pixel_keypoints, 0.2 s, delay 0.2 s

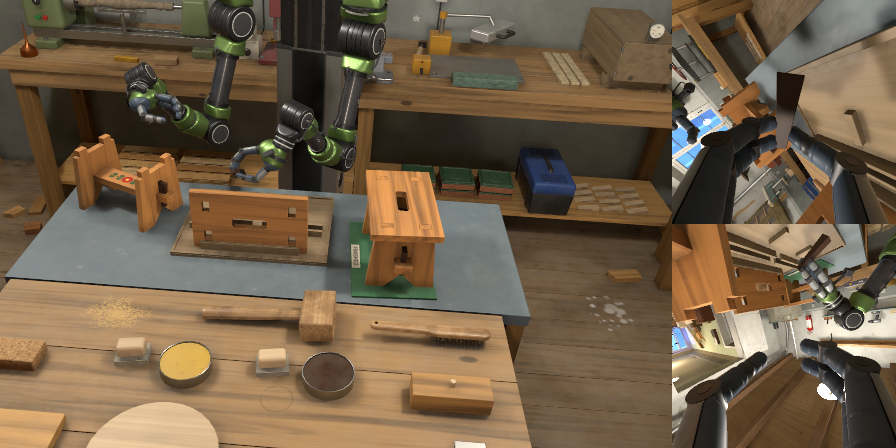R -472 -307 1744, 76 47 -45, 65 -50 58, 36, tips 0 -27 146, 12 26 147, -12 26 146. L -283 -152 1775, -89 38 26, 37 93 -8, 10, tips 0 12 144, 12 -15 146, -12 -14 146. Base. Camera 1882, 4 -82 -57

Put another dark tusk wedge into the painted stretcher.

R307313500326342501340332499t500500500i500500500m500500500 L427391518388411498387402491t500485493i500513495m500512496 B500500500
